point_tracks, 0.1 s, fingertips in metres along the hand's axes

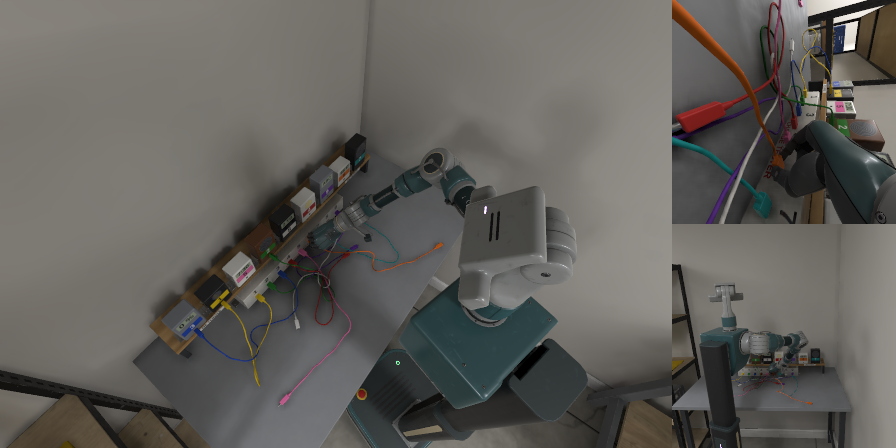R -83 65 1251, -56 10 82, -55 69 -46, 2, tips 19 36 123, 17 62 125, 7 45 63, -10 43 56, -22 41 51. Base. Camera 1119, 0 -55 -83
0: (330.6, 238.4, 1.153)
1: (314.5, 238.2, 1.257)
2: (311.0, 242.6, 1.246)
3 thumb: (0.019, 0.036, 0.123)
4 index: (0.017, 0.062, 0.125)
5 middle: (0.007, 0.045, 0.063)
6 ring: (-0.010, 0.043, 0.056)
7 little: (-0.022, 0.041, 0.051)
base: (0.000, 0.000, 0.000)

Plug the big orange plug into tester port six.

0: (329.1, 236.8, 1.155)
1: (313.0, 236.5, 1.258)
2: (309.8, 240.3, 1.249)
3 thumb: (0.019, 0.067, 0.108)
4 index: (0.022, 0.029, 0.108)
